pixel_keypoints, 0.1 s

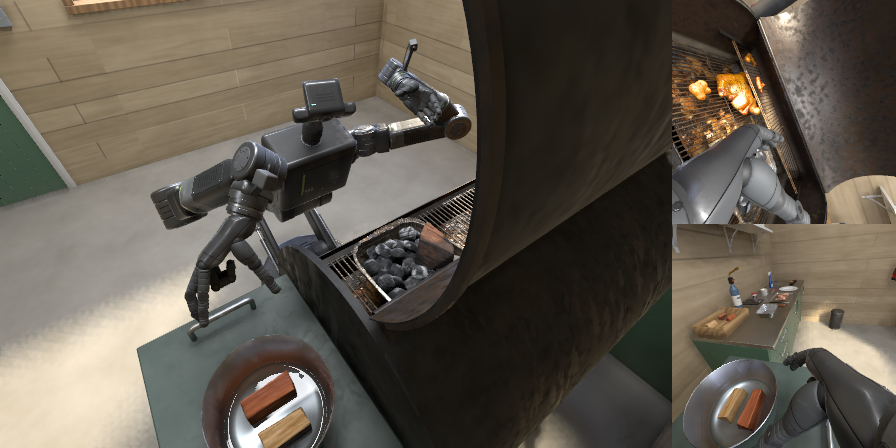R -154 125 523, 30 94 15, -87 34 -36, 96, tips 15 -12 123, 23 106 124, 6 106 125, -10 40 66, -21 39 60. L 219 -320 871, -29 59 -75, -89 -45 -1, 96, tips 15 12 123, 21 -106 124, 4 -106 125, -13 -107 122, -28 -104 102. Camera 1620, 0 -71 -71

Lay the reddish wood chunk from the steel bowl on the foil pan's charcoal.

R378558436440632480371690459t500500500i500500500r500500500l500500500 L585301500
